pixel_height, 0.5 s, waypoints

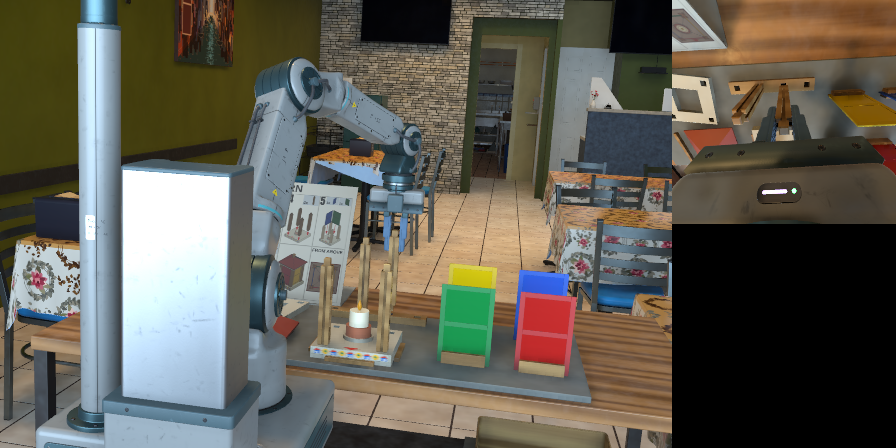R 140 325 1605, 0 100 1, 98 0 -18, 20. Base. Camera 504, 1 17 98, 100 -5 0

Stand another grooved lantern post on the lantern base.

R395243203500502501492 B500500500
